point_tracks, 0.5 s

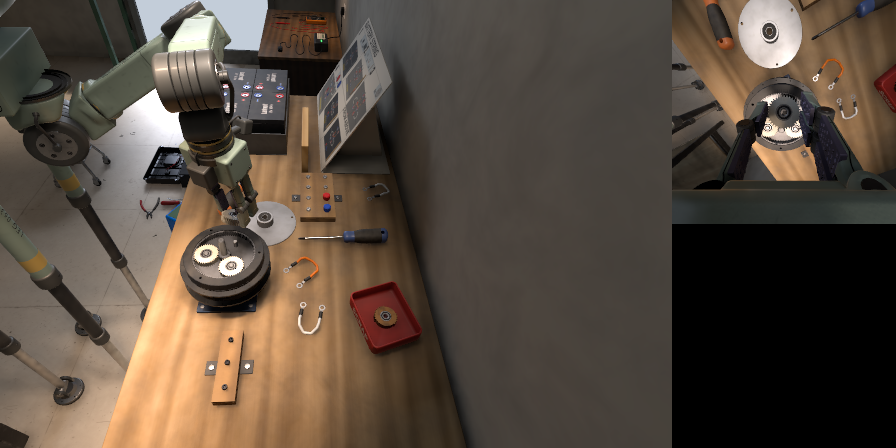R -178 -29 641, -1 59 81, 91 34 -24, 41. Camera 636, 7 -68 -73
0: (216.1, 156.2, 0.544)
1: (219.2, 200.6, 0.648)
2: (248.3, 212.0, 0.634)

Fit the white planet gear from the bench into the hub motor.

0: (200.8, 203.5, 0.551)
1: (219.3, 222.5, 0.670)
2: (243.4, 231.8, 0.658)
